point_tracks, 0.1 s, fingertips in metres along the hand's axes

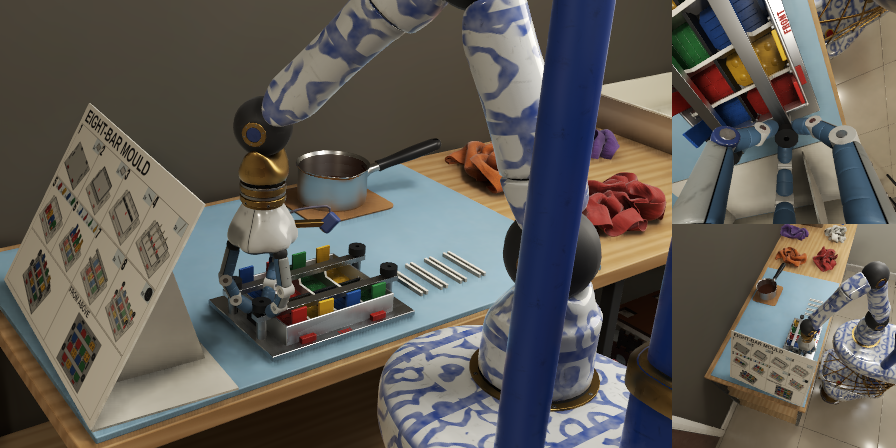R -100 106 1276, -4 91 42, -34 38 -86, 20, tips 0 -16 145, 17 9 145, -16 11 145. Base. Camera 701, 4 -91 -41
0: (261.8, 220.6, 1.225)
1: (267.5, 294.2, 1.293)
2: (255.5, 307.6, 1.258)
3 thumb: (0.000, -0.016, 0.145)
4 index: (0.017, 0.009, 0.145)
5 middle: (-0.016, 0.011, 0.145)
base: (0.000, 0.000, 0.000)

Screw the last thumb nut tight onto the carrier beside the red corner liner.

0: (263.2, 223.4, 1.225)
1: (270.2, 300.5, 1.284)
2: (255.2, 306.1, 1.269)
3 thumb: (0.000, -0.007, 0.142)
4 index: (0.003, 0.003, 0.139)
5 middle: (-0.005, 0.002, 0.139)
